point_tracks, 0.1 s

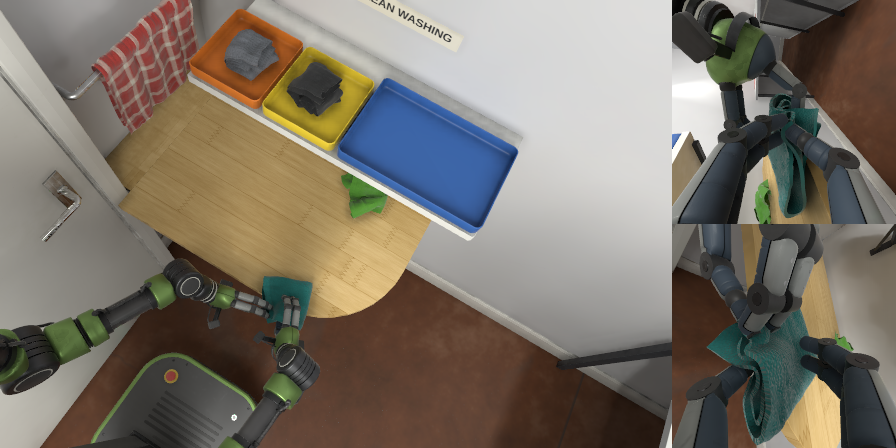R -135 219 1257, -10 -67 73, 41 -70 -59, 37, tips 0 -28 146, 12 25 147, -12 25 147. L -187 227 1240, 89 36 27, -38 27 89, 0, tips 0 10 146, 12 -4 147, -12 -6 148. Base. Camera 1284, 11 -36 -93
0: (285.2, 344.7, 1.169)
1: (280.5, 312.0, 1.273)
2: (288.0, 299.3, 1.240)
3: (0.000, -0.028, 0.146)
4: (0.012, 0.025, 0.147)
5: (-0.012, 0.025, 0.147)
10: (219.5, 295.2, 1.207)
11: (262.6, 310.1, 1.248)
12: (264.5, 309.3, 1.231)
13: (0.000, 0.010, 0.146)
14: (0.012, -0.004, 0.147)
15: (-0.012, -0.006, 0.148)
base: (0.000, 0.000, 0.000)

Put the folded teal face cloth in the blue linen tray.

0: (285.8, 344.3, 1.171)
1: (280.5, 312.5, 1.278)
2: (289.0, 298.1, 1.240)
3: (0.000, -0.033, 0.146)
4: (0.012, 0.030, 0.147)
5: (-0.012, 0.030, 0.147)
10: (219.3, 295.2, 1.208)
11: (262.6, 310.1, 1.247)
12: (264.4, 309.2, 1.229)
13: (0.000, 0.001, 0.143)
14: (0.012, 0.002, 0.144)
15: (-0.012, 0.002, 0.144)
